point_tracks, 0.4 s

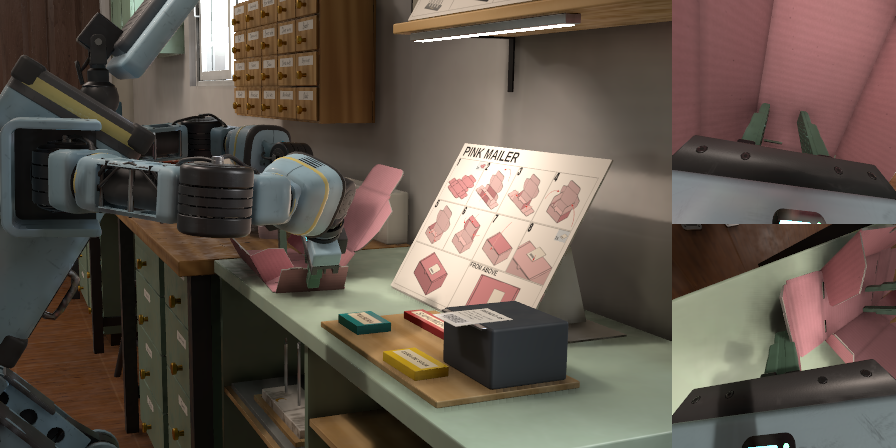R -40 99 1557, -13 72 68, -21 -69 69, 0. L -83 72 1827, 5 100 -2, -96 4 -26, 40. Base. Camera 362, 0 -99 -15
0: (320.3, 230.4, 1.475)
1: (313.3, 283.1, 1.550)
2: (311.1, 274.8, 1.564)
10: (292.5, 199.9, 1.829)
11: (281.1, 258.1, 1.819)
12: (309.2, 256.6, 1.835)
base: (0.000, 0.000, 0.000)

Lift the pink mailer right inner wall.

0: (318.5, 223.4, 1.493)
1: (310.9, 275.8, 1.567)
2: (308.8, 267.7, 1.581)
10: (292.6, 207.5, 1.833)
11: (280.7, 265.6, 1.822)
12: (309.1, 264.2, 1.838)
